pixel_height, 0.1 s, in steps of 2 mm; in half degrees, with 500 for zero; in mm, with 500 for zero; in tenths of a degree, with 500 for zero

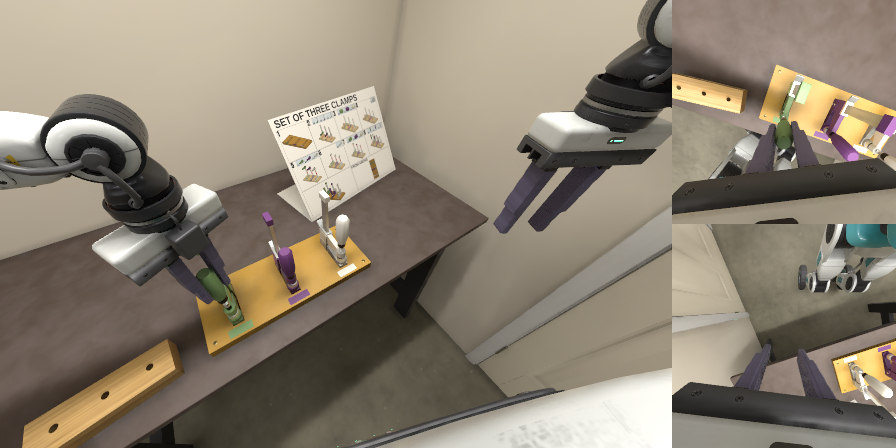R 301 269 264, 0 100 0, -100 0 -8, 50. L -207 355 197, 0 100 -1, 49 0 87, 27. Base. Camera 1337, 0 72 70, 100 0 0

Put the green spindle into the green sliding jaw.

R520222534 L213287488500500499473 B500500500
